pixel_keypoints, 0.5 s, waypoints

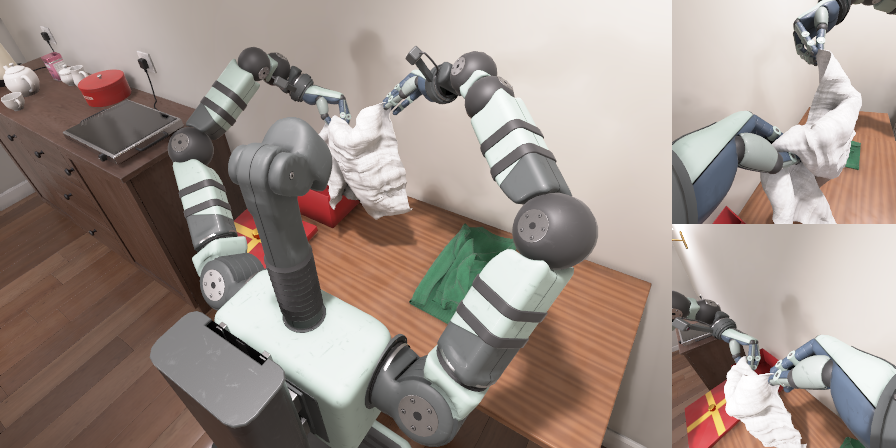R 104 -237 849, -70 40 59, 21 -68 70, 0, tips 12 34 106, 18 43 106, 3 41 106, -10 38 103. L 10 -213 983, 32 94 9, -95 32 -1, 0, tips 12 -30 105, 18 -44 106, 2 -42 106, -11 -40 103. Base. Camera 863, -11 -73 -67

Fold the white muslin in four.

R602259498550321497552312501t505537480i498479489m501488493r500501499 L487283501500360500506357500t505466482i497520490m502511493r500501499 B500500500
